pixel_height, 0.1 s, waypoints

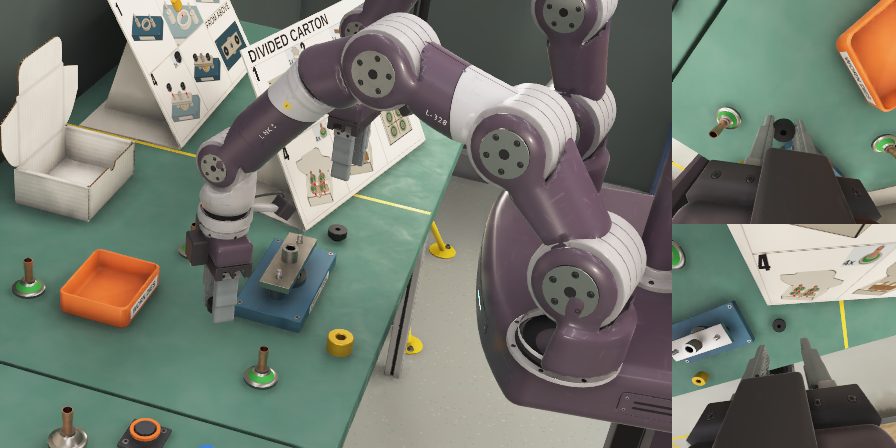R 118 819 1506, 1 100 0, 41 0 91, 46. L -49 891 1211, 1 100 0, -39 0 92, 28. Base. Camera 948, 6 52 85, 99 -12 0

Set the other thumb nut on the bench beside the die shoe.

R347163130500499500500 L213321031500543500472 B501500500
